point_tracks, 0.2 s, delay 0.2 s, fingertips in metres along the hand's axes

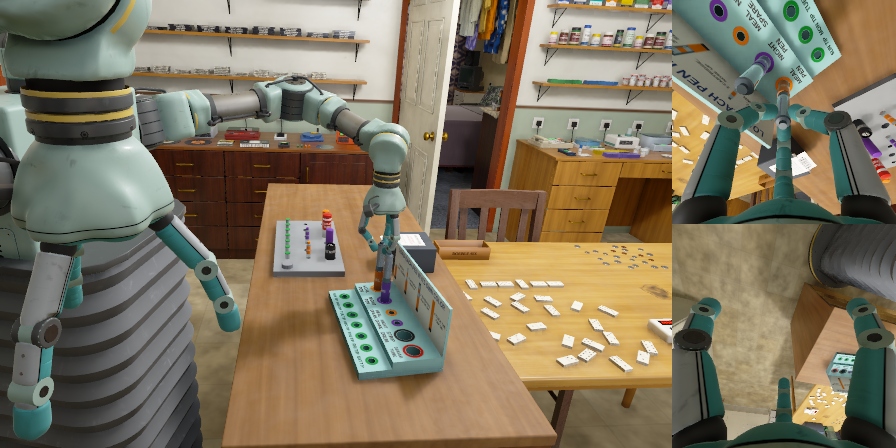R -164 82 343, -4 93 38, 17 -36 92, 142, tips 0 -82 147, 71 41 147, -71 41 147. L 105 51 1072, -4 93 38, -100 -2 -4, 14, tips 0 14 146, 14 -9 146, -13 -8 147. Base. Camera 592, 4 -93 -37
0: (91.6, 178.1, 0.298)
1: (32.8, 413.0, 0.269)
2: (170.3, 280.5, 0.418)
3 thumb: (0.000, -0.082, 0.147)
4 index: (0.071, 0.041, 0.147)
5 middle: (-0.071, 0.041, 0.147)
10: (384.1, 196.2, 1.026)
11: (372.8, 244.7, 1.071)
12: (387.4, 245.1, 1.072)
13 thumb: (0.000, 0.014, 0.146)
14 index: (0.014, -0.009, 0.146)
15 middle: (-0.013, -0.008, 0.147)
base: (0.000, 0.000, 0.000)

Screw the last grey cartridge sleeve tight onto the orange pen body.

0: (91.5, 177.7, 0.298)
1: (32.6, 412.3, 0.269)
2: (170.2, 280.3, 0.418)
10: (384.3, 195.7, 1.026)
11: (373.0, 245.9, 1.062)
12: (387.2, 243.0, 1.080)
13 thumb: (0.000, 0.017, 0.146)
14 index: (0.016, -0.009, 0.146)
15 middle: (-0.014, -0.009, 0.147)
